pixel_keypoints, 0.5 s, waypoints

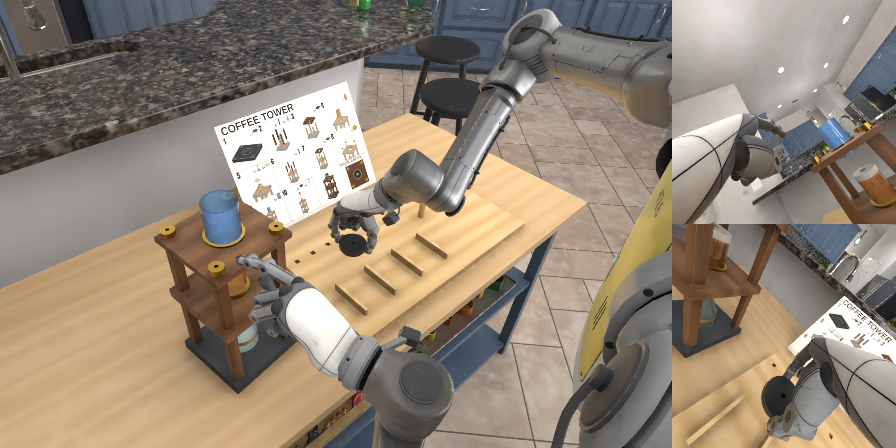R 33 41 1025, -3 76 65, -88 -33 34, 36, tips 12 13 134, 16 83 135, 7 48 69, -11 45 61. L -102 112 645, -76 8 65, 41 83 38, 0, tips 27 -85 102, 31 -118 131, 5 -44 70, -11 -40 63. Base. Camera 836, 2 -76 -65

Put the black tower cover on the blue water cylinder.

R515396421521478429503468425t501518497i502483497m500500499r500501499 L490627500427631500420614500t500500500i499501501m500500499r500500500 B500500500
